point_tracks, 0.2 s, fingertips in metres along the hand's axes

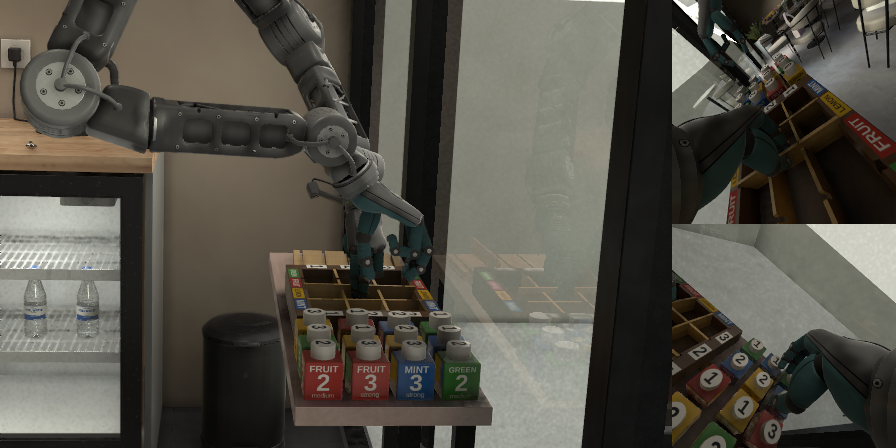R 76 66 1597, -4 97 22, 96 -2 27, 42, tips 15 18 124, 24 75 125, 6 76 125, -10 40 66. L 40 113 1911, 2 98 21, -13 -20 97, 0, tips 15 -40 124, 23 -54 125, 9 -54 125, -10 -43 57. Base. Camera 582, 4 -97 -22
0: (393.1, 186.8, 1.570)
1: (367.6, 270.0, 1.589)
2: (409.2, 268.8, 1.606)
3 thumb: (0.015, 0.018, 0.124)
4 index: (0.024, 0.075, 0.125)
5 middle: (0.006, 0.076, 0.125)
6 ring: (-0.010, 0.040, 0.066)
10: (357.6, 220.4, 1.885)
11: (357.8, 287.7, 1.920)
12: (359.5, 290.8, 1.901)
13 thumb: (0.015, -0.040, 0.124)
14 index: (0.023, -0.054, 0.125)
15 middle: (0.009, -0.054, 0.125)
16 ring: (-0.010, -0.043, 0.057)
base: (0.000, 0.000, 0.000)

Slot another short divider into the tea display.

0: (393.3, 186.8, 1.570)
1: (367.7, 269.9, 1.589)
2: (409.4, 268.7, 1.606)
3 thumb: (0.015, 0.019, 0.125)
5 middle: (0.006, 0.075, 0.125)
10: (356.3, 225.1, 1.887)
11: (356.8, 292.2, 1.922)
12: (358.5, 295.3, 1.902)
13 thumb: (0.019, -0.067, 0.111)
14 index: (0.020, -0.040, 0.119)
15 middle: (0.005, -0.040, 0.118)
16 ring: (-0.010, -0.043, 0.056)
